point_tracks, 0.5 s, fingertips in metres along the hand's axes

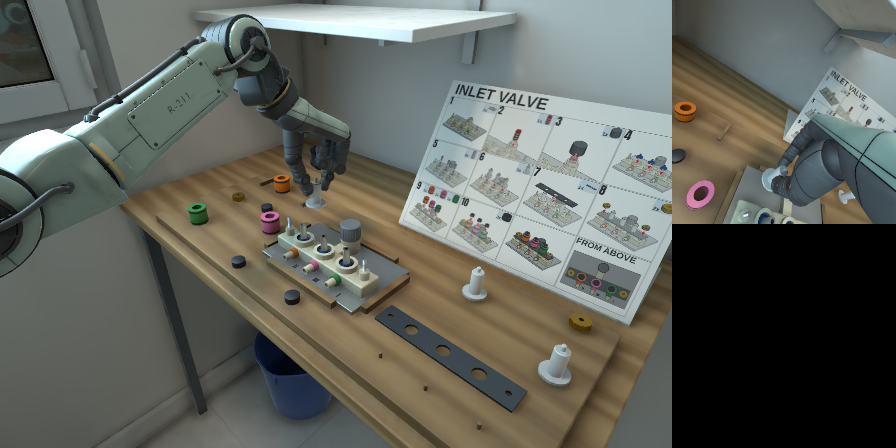R -35 -70 719, 0 86 51, 83 -28 47, 4, tips 20 41 149, 21 73 150, 8 54 78, -13 50 69. Base. Camera 448, -2 -86 -52
0: (312.7, 114.1, 0.658)
1: (308.8, 184.5, 0.714)
2: (320.6, 181.3, 0.725)
3 thumb: (0.020, 0.041, 0.149)
4 index: (0.021, 0.073, 0.150)
5 middle: (0.008, 0.054, 0.078)
6 ring: (-0.013, 0.050, 0.069)
base: (0.000, 0.000, 0.000)

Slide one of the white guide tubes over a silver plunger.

0: (300.4, 109.7, 0.610)
1: (296.6, 185.8, 0.664)
2: (307.5, 183.2, 0.674)
3 thumb: (0.020, 0.047, 0.147)
4 index: (0.022, 0.067, 0.148)
6 ring: (-0.013, 0.051, 0.069)
